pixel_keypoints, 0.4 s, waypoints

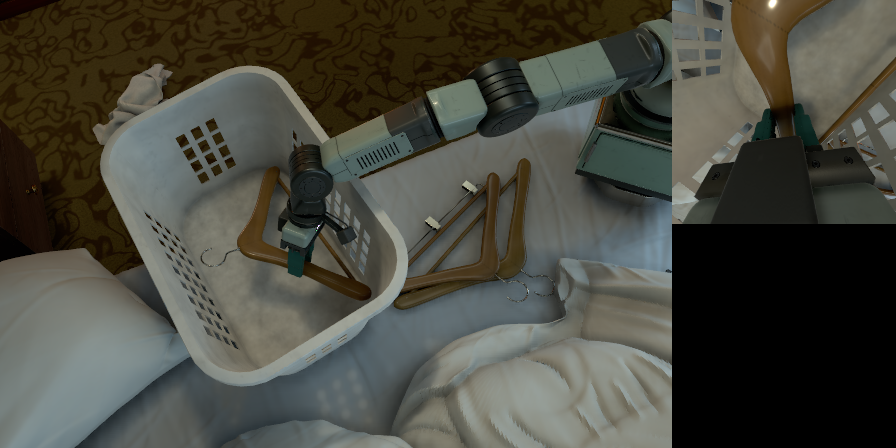R -69 75 1150, -12 72 69, 38 -61 70, 30. Camera 1808, -9 -44 -89

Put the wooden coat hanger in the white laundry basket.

R469496514462567522466557504
